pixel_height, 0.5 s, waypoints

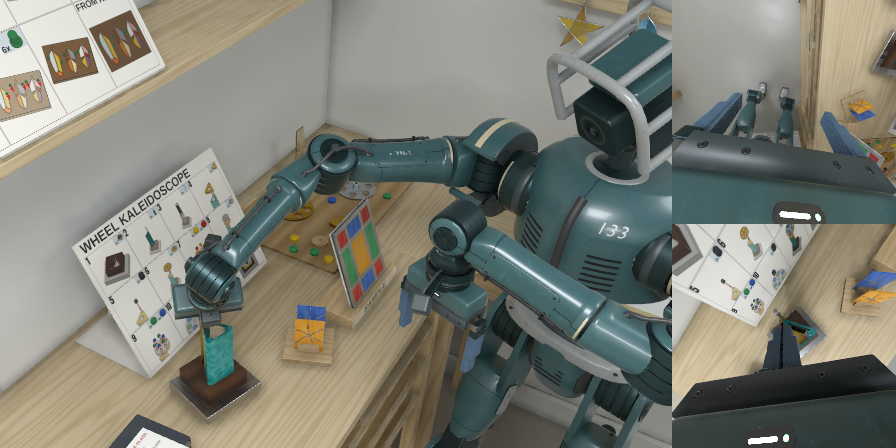R -173 939 984, -14 85 51, 96 0 27, 1. L 198 805 809, 0 100 0, -69 0 72, 110. Base. Camera 1145, 4 60 80, 100 -6 0

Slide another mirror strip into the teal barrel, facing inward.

R205324177500499500515 L435339341 B500500500
